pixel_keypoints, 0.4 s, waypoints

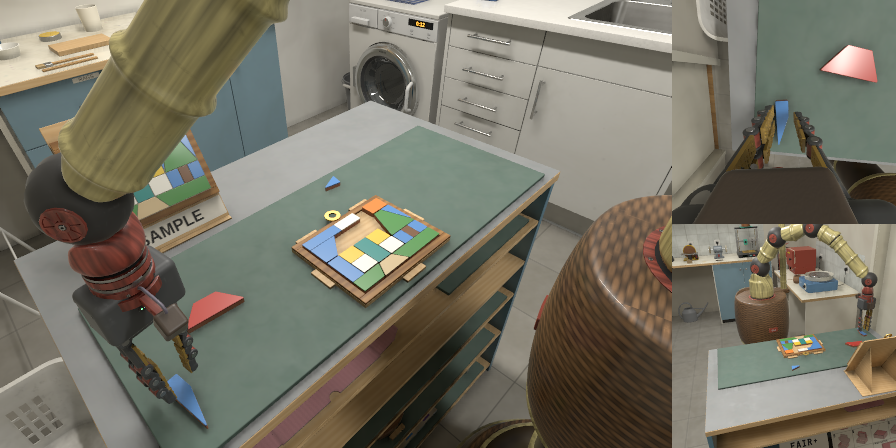R -210 189 549, 4 77 64, 60 -53 60, 32. Camera 545, -4 -77 -63

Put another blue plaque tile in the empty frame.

R306631499318741498351698499
